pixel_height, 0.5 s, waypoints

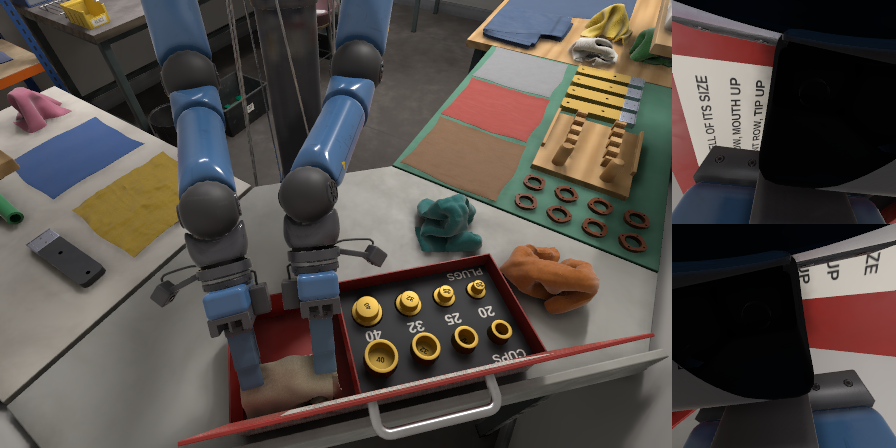R -119 486 146, 22 64 -73, 13 -76 -63, 3. L -24 486 164, 9 65 -76, -13 76 64, 4. Base. Camera 625, -1 77 64, 100 2 0

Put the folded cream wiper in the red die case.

R252332108515500503497 L316320109514500503496 B500500500
